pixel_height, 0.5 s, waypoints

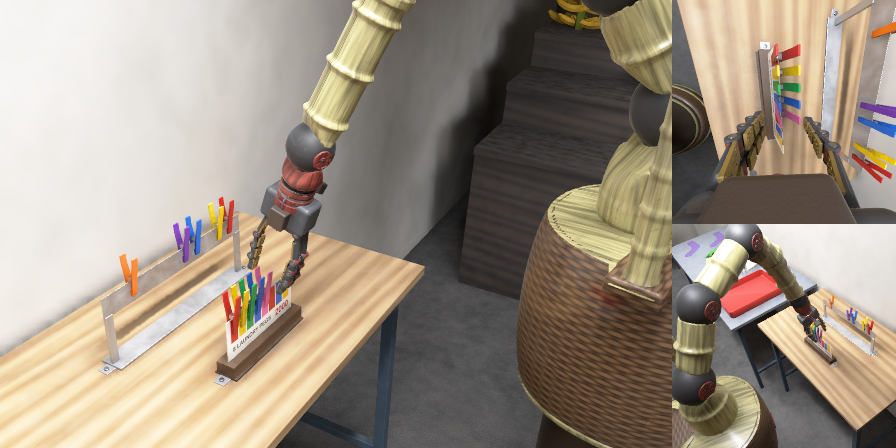R -106 654 1062, -27 95 15, -83 -31 47, 64. Camera 819, 1 46 89, 100 -3 0

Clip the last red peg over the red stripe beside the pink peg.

R268245209
